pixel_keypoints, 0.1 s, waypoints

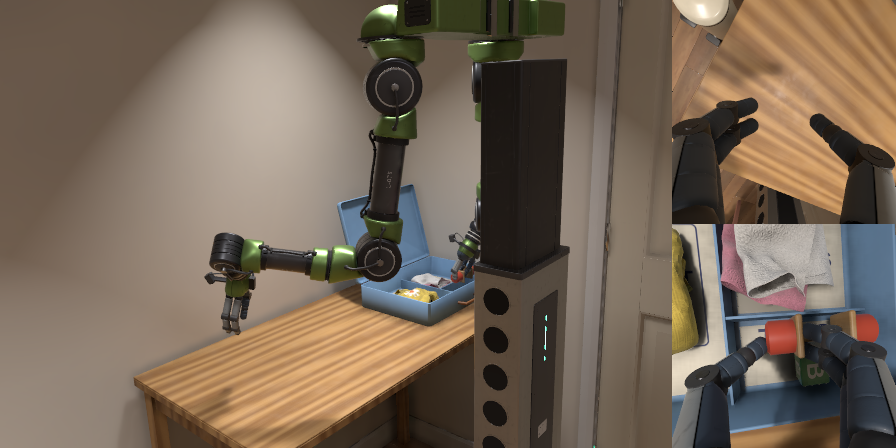R 441 178 2117, -16 79 59, 68 -35 65, 31, tips 0 -24 144, 12 25 146, -12 23 146. L -248 247 1499, -7 92 38, 23 -36 91, 52, tips 0 35 145, 12 -34 146, -12 -34 146. Base. Camera 782, -5 -97 -24

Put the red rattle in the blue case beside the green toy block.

R631536501618578503624571499t500519493i500484495m500483495 L403581500406634497397653502t500500500m500500500 B500500500
